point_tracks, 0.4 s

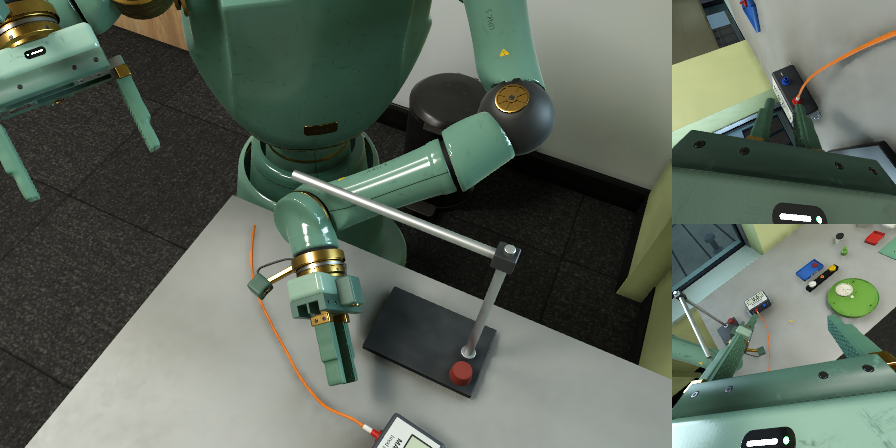R -237 -60 578, 43 90 7, -85 43 -31, 110. L 7 184 733, 21 94 -28, 42 17 89, 26. Camera 772, 0 -61 -79
0: (31.8, 47.5, 0.569)
1: (153.2, 135.5, 0.598)
2: (22.3, 189.3, 0.558)
10: (321.1, 278.8, 0.767)
11: (348.5, 371.9, 0.754)
12: (332.9, 373.9, 0.713)

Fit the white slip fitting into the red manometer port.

0: (31.4, 47.5, 0.569)
1: (152.8, 135.5, 0.598)
2: (21.8, 189.3, 0.557)
10: (305.1, 257.0, 0.768)
11: (330.8, 350.5, 0.745)
12: (312.7, 348.3, 0.705)
